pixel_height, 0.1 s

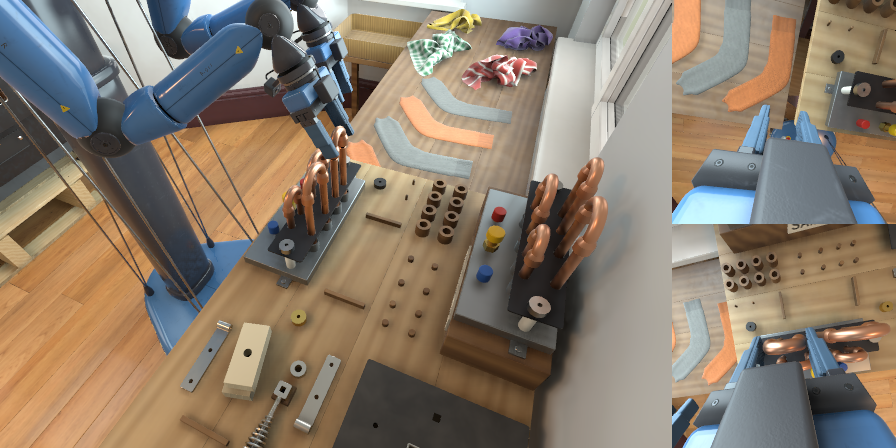R -12 436 588, 45 87 -21, -42 0 -91, 61. L -4 479 830, 34 93 -16, -41 0 -91, 40. Base. Camera 628, -3 75 66, 100 3 0

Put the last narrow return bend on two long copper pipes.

R337142185500500500490 L341092149 B500500500
